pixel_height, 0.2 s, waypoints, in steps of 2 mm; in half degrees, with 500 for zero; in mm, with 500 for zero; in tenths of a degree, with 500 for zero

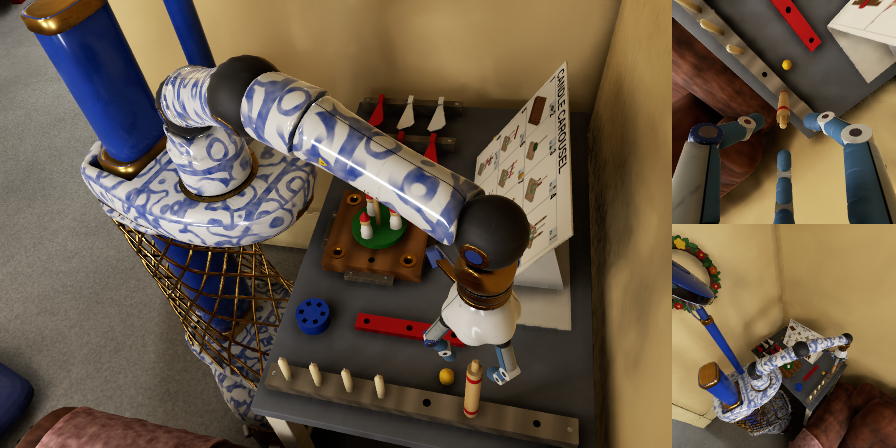R 88 690 348, -1 100 1, 100 1 0, 52, tips 0 -34 146, 29 17 147, -29 17 147. Base. Camera 1694, -11 75 65, 99 14 0

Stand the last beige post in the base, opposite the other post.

R476353499500500500499t500500500i500500500m501499500 B500500500
